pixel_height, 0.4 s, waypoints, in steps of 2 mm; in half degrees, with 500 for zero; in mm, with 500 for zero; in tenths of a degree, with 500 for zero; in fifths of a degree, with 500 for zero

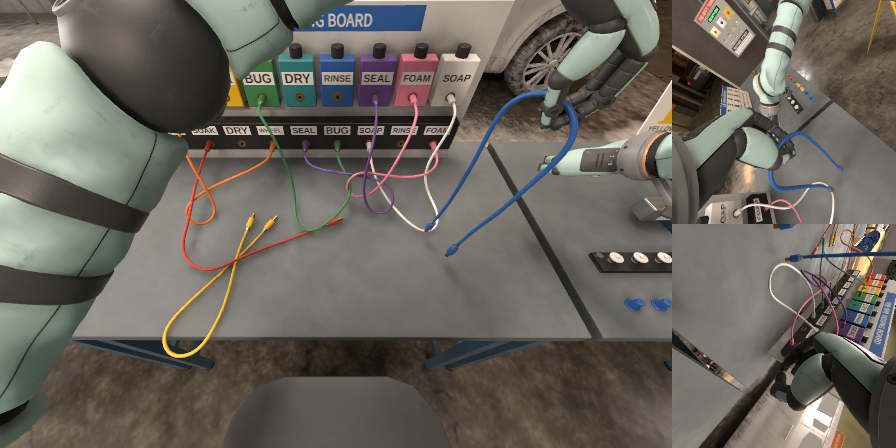R 422 316 363, 41 60 69, -91 27 31, 0, tips 15 32 90, 16 48 92, 5 37 62. L 220 145 237, -8 100 -1, -99 -8 -7, 0, tips 14 -39 102, 18 -45 101, 4 -33 90. Base. Head 0 45. Camera 1330, 0 81 59, 100 0 0

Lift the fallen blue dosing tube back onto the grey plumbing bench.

R560165507500500500500t500499500i500500500m500500500 L550118592t502491496i499507497m500501499 B500500500
